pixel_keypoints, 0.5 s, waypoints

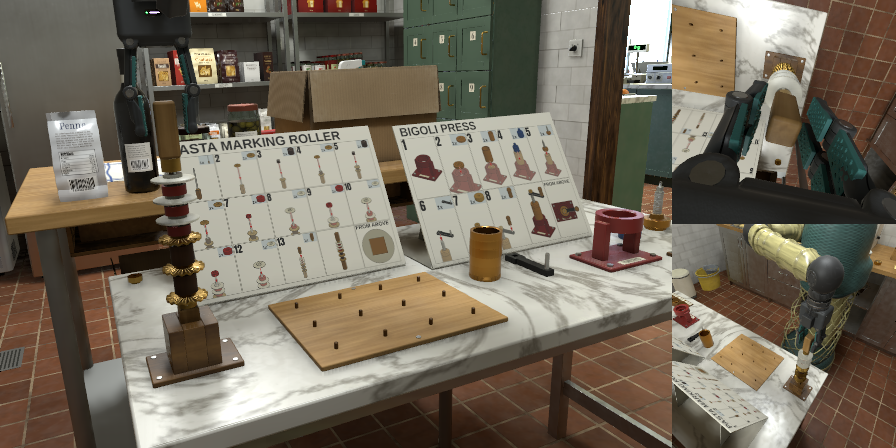R -207 -128 674, 4 96 27, -95 12 -29, 45. Camera 373, -4 -96 -27

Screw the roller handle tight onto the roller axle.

R317184499346341493314343506
